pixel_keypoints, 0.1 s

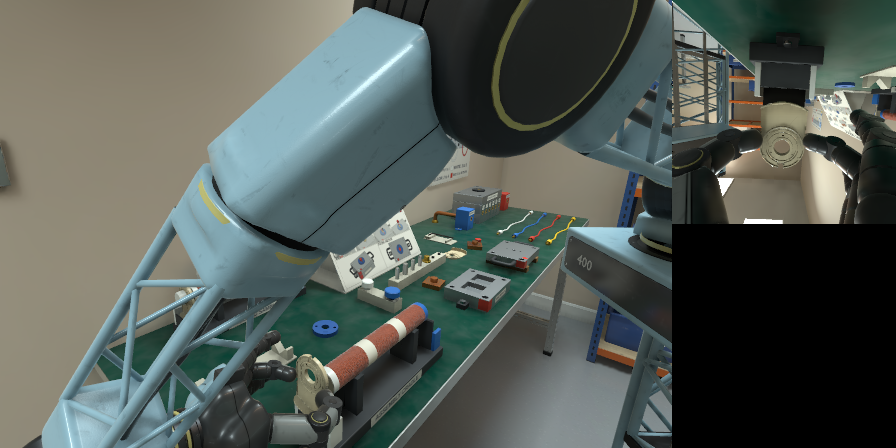R -40 229 517, 66 2 75, -74 -19 65, 49, tips 0 -38 160, 30 95 176, 0 34 161, -30 95 176. Base. Camera 482, 0 -96 -28

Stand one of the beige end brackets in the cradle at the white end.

R404780519489747521463721503t500507497i500500500m500489496r500500500 B500500500
